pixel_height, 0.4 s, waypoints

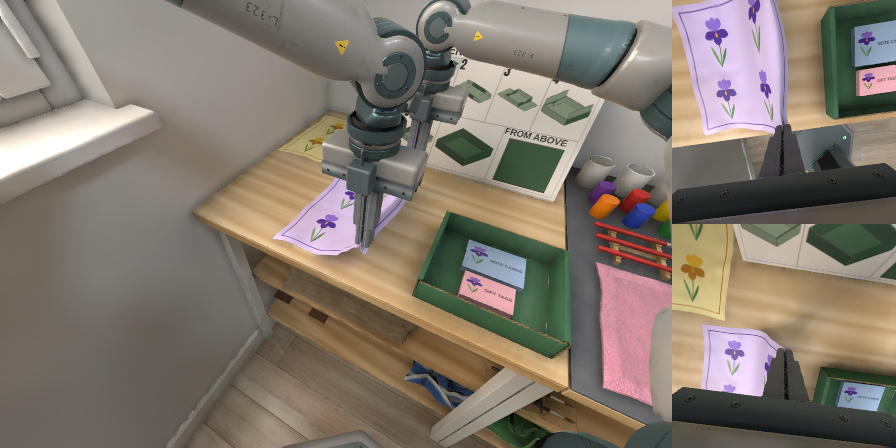R 166 350 526, 0 100 -1, 87 0 -49, 2. L 47 349 317, 0 100 -1, 88 0 -48, 2. Base. Head -10 45. Camera 447, 0 71 71, 100 0 0

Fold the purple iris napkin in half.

R402162098500500500503 L353231100500500500498 B500500500
